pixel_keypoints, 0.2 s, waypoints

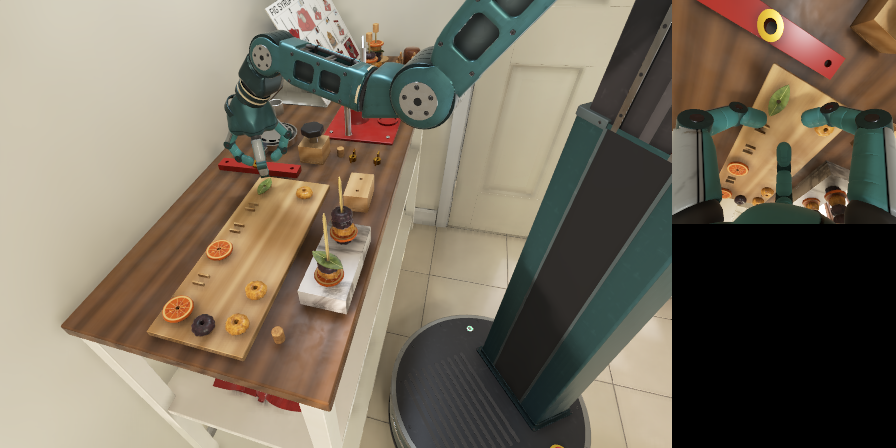R -152 -120 788, 7 73 68, 95 15 -26, 43, tips 0 -30 136, 26 15 137, -26 15 136. Base. Camera 1356, -7 -73 -69

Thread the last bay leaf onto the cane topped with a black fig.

R415335503412411505442417502t500500500i500500500m500500500 B500500500
